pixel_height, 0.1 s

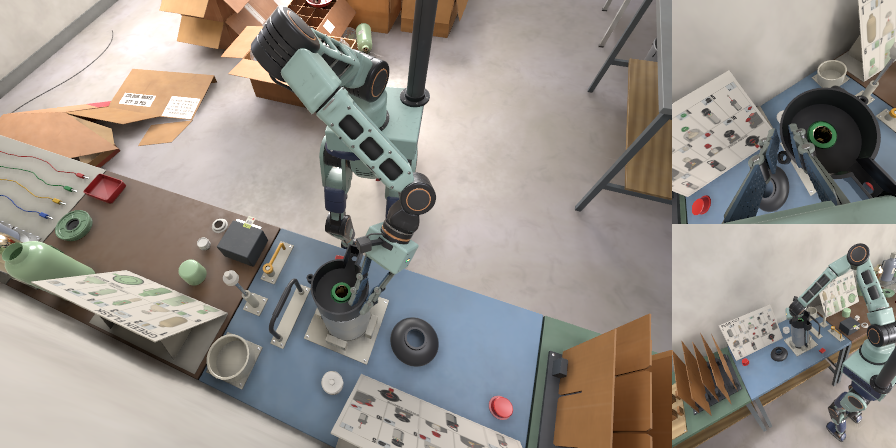R -14 777 247, -41 76 -50, -74 4 67, 20. Base. Camera 1071, -8 86 50, 100 9 0

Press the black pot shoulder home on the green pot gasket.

R360300301500500500540 B500500500
